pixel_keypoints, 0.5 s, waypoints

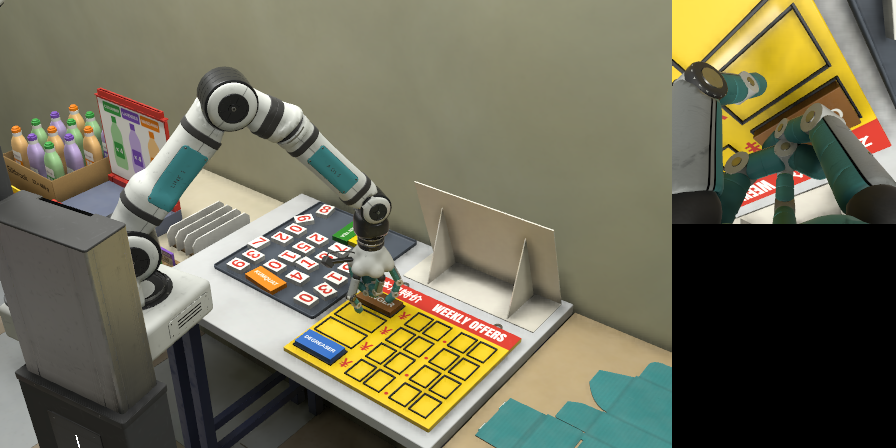R 78 175 1878, 1 86 50, 68 -37 63, 67, tips 0 -37 147, -14 4 118, 24 37 147, -25 36 147, 20 7 92. Base. Camera 1173, -4 -85 -52

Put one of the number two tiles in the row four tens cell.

R534538498521615498544595497t500500500i497502495m501498500r500499500l500499502 B500500500
